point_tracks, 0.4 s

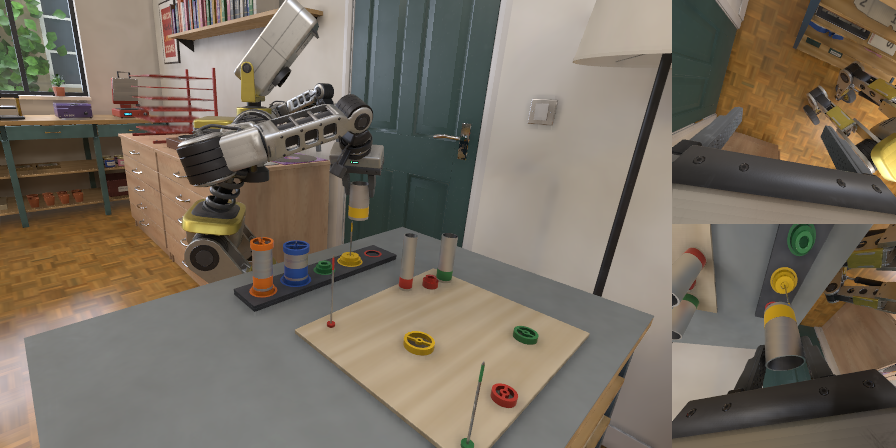R 56 -81 901, 11 65 76, -96 -12 24, 47. L -27 -301 1490, 9 97 21, -65 22 -72, 110. Base. Camera 427, 4 -95 -32
0: (355.4, 149.0, 0.811)
1: (372.6, 190.5, 0.893)
2: (345.2, 187.7, 0.909)
10: (325.2, 114.8, 1.464)
11: (316.7, 147.6, 1.443)
12: (338.8, 145.2, 1.537)
base: (0.000, 0.000, 0.000)

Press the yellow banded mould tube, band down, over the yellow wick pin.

0: (351.8, 150.2, 0.835)
1: (364.3, 189.5, 0.923)
2: (341.3, 187.7, 0.931)
